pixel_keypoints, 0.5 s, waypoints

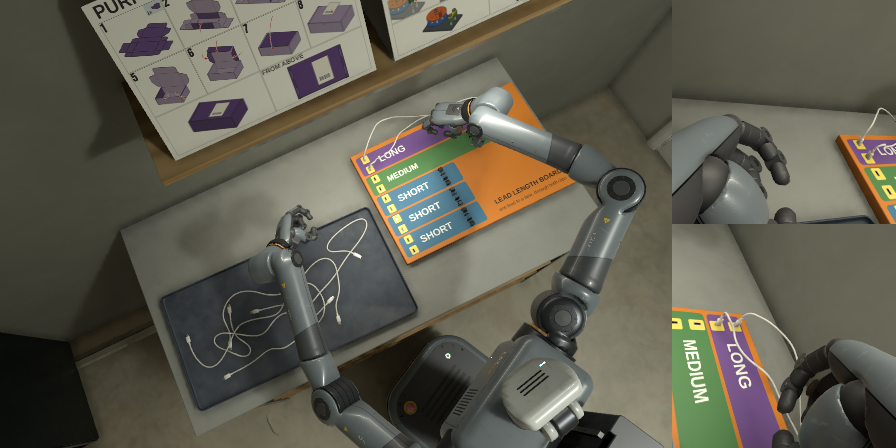R 293 -256 1498, 4 29 96, -92 -36 15, 6, tips 18 30 107, 25 60 108, 6 44 74, -13 40 66. L -62 1 1458, 76 -7 65, 45 78 -44, 9, tips 17 -29 108, 26 -65 109, 6 -44 75, -13 -40 67. Base. Camera 1508, -5 -29 -96

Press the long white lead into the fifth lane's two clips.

R673290510666329507657318510t499500501i500503501m500500500r500501500 L441504500480507499473491501t500500500i500499500m500500500r500500500 B500500500
